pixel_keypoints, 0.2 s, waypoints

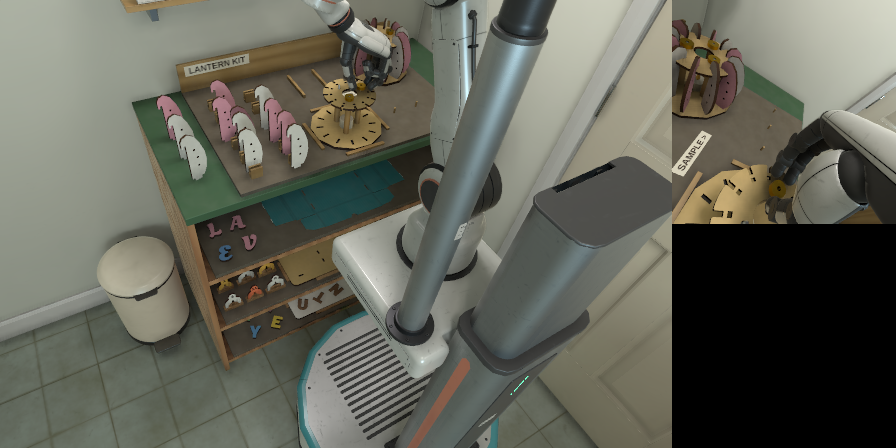R 68 -378 1245, -6 66 75, 94 -21 27, 26, tips 21 43 177, 34 89 178, 9 90 178, -14 57 93, -30 55 84. Base. Camera 1699, 7 -65 -75

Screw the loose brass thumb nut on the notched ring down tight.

R530223498518293493531282505t500500500i500500500m500500500r500500500l500500500 B500500500
